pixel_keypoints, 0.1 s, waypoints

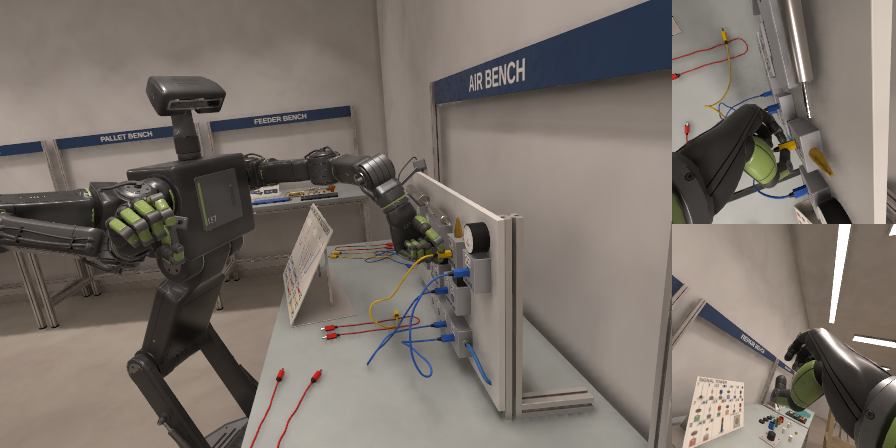R -218 24 549, 75 38 -55, 2 -84 -55, 14, tips 18 26 106, 17 68 108, 6 43 74, -10 40 66, -22 39 60. L 216 67 801, 57 58 -59, -9 -66 -74, 3, tips 15 -32 108, 18 -56 109, 7 -45 62, -10 -43 56, -22 -42 50. Base. Camera 554, -11 -96 -25

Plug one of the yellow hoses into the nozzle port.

R301477500t500500501i500500500m500500500r500500500l500500500 L561498500601542498600555503t500505500i500496500m500501501r500501501l500500500 B500500500
